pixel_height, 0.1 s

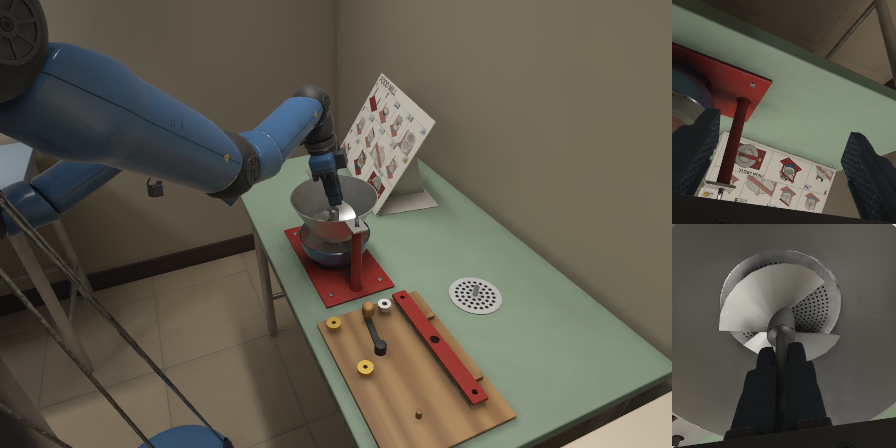R -11 545 861, 21 98 -3, 13 0 99, 10. L -278 535 891, 44 83 36, -63 0 78, 94. Base. Camera 721, -1 58 81, 100 2 0

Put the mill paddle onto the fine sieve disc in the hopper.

R335198172500500500490 L219188186 B500500500
